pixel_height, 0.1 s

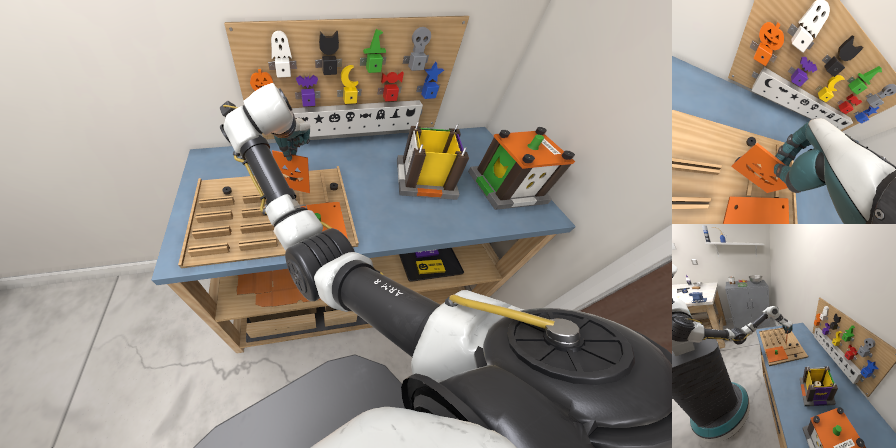R -116 453 612, 0 100 6, 18 -6 98, 0, tips 15 38 123, 21 51 125, 7 50 125, -10 40 60, -21 38 54. Base. Head -29 49. Camera 642, 1 77 63, 100 -2 0

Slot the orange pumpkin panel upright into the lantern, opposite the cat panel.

R289153188500500500501t505533482i498484492m497483490r500500500l501500500 B500501462 E500499
